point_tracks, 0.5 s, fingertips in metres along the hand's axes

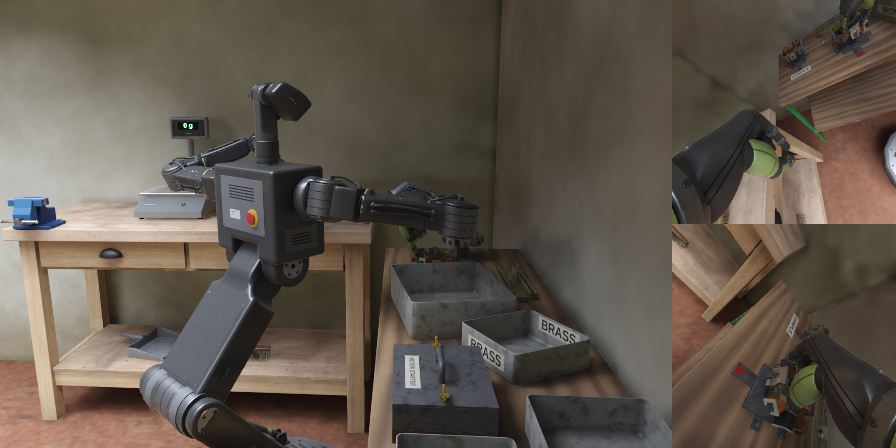R 237 81 1808, 29 94 19, 8 -22 97, 12, tips 11 30 123, 15 69 125, 6 45 63, -10 43 56, -22 42 51. L -154 -93 2056, 3 98 21, -98 7 -20, 0, tips 15 -36 124, 16 -58 125, 6 -43 75, -10 -40 66, -21 -39 59. Base. Camera 562, -2 -98 -21
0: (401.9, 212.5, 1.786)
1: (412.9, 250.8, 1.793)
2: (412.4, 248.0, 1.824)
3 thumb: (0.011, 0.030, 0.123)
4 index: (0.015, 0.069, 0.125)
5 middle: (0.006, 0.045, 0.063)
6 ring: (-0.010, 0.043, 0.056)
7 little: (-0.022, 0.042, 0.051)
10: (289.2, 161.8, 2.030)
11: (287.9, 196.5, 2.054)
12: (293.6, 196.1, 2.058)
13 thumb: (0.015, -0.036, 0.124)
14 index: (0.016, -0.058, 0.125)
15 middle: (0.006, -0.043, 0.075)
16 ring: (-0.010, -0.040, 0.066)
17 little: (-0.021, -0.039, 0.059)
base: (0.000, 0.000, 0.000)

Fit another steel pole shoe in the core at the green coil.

0: (402.1, 212.5, 1.788)
1: (412.8, 250.8, 1.794)
2: (412.3, 248.5, 1.822)
3 thumb: (0.011, 0.029, 0.123)
4 index: (0.015, 0.071, 0.126)
5 middle: (0.006, 0.045, 0.062)
10: (290.0, 161.9, 2.032)
11: (288.5, 196.6, 2.055)
12: (294.2, 196.2, 2.059)
14 index: (0.016, -0.058, 0.126)
15 middle: (0.006, -0.044, 0.074)
